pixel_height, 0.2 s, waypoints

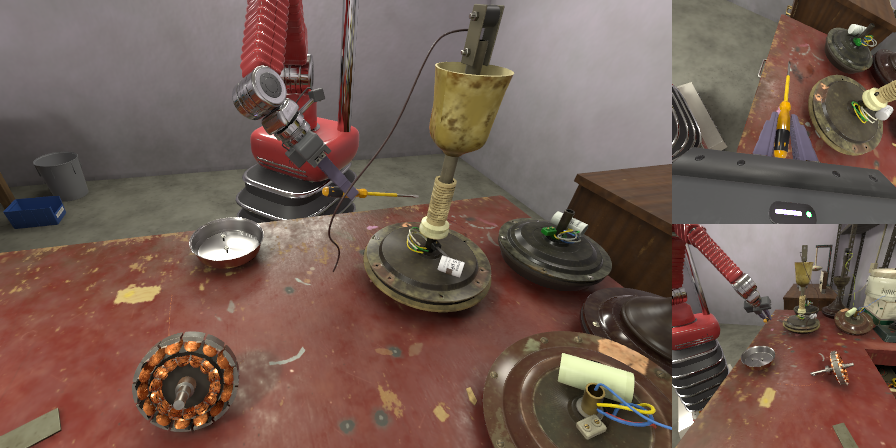R 43 371 677, 65 75 7, 32 -19 -93, 23. Camera 479, 2 57 82, 100 -4 0

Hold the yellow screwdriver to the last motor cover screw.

R345176136484500507478
